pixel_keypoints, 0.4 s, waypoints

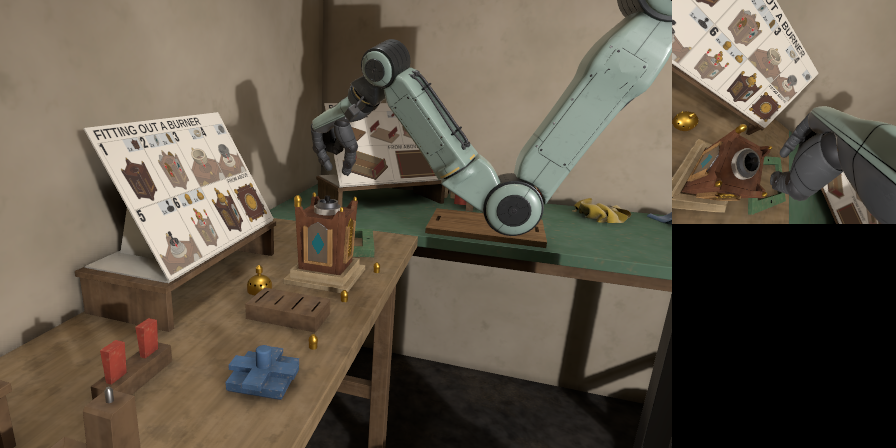R 2 -127 1059, 10 81 58, -80 -29 53, 14, tips 19 33 148, 20 80 150, 8 52 90, -13 48 79. Base. Camera 455, 2 -95 -30

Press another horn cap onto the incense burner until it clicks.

R528352543535432526527428527t500500500i500500500m500499499r500501500 B500500500
